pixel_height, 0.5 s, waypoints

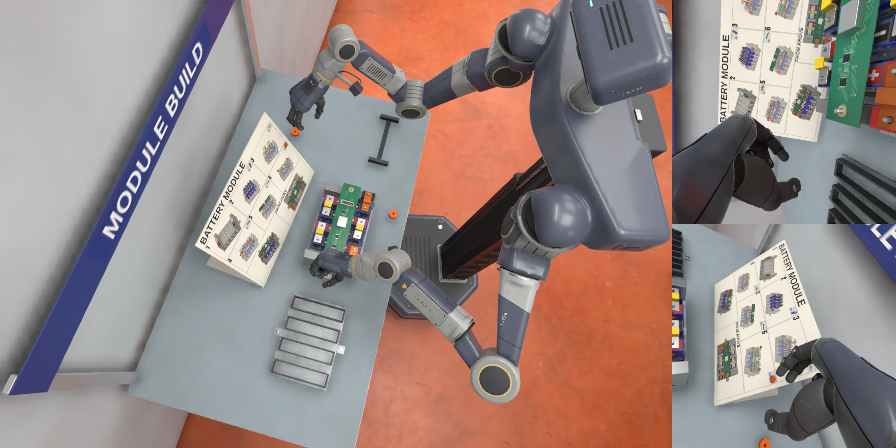R -26 980 654, 1 100 -1, -83 0 -56, 42, tips 15 18 125, 24 75 125, 6 75 125, -10 40 66, -22 39 60. L 15 1062 223, -44 80 -41, 68 0 -73, 13, tips 16 -27 125, 15 -66 125, 6 -43 74, -10 -40 66, -21 -39 60. Base. Camera 1244, 5 94 33, 100 -5 0

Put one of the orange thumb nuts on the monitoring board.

R297106206501527500499t500500500i500501500m500500500r500500500l500500500 L320277182500500500501t500500500i500500500m500500500r500500500l500500500 B500500500
